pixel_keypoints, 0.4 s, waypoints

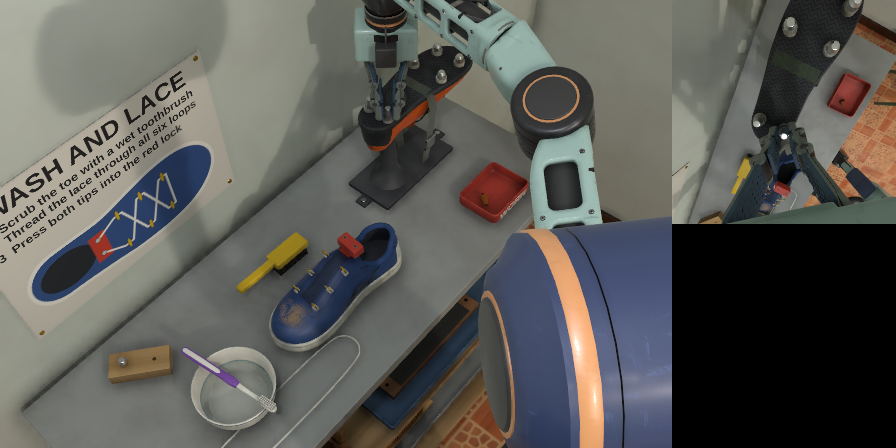R 87 -197 1295, 7 61 79, 100 0 -9, 15. Base. Camera 1132, -7 -61 -79

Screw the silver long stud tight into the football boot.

R549241500545321501556327499 B500500500
